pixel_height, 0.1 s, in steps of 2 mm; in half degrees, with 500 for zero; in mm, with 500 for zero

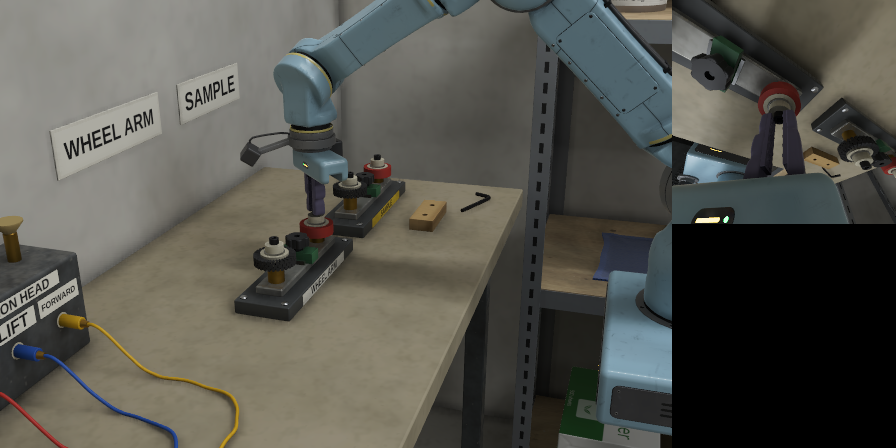R -44 397 1119, 0 100 0, -44 0 90, 10. Camera 1337, -1 36 93, 100 3 0

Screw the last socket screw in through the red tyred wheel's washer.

R314202470500529501490
